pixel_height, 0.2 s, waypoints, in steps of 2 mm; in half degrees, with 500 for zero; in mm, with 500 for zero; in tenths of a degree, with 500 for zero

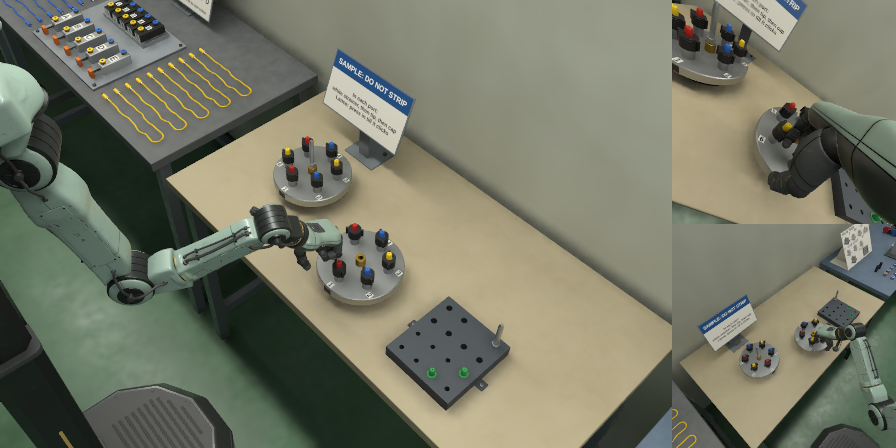R -48 1349 1063, 1 100 1, 81 -1 58, 29, tips 19 23 148, 19 90 150, 8 52 89, -13 49 80. Base. Camera 2328, 0 75 66, 100 0 0

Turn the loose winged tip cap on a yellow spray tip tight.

R312251489500500501499t500500500i501498499m500500500r500500500 B500500500
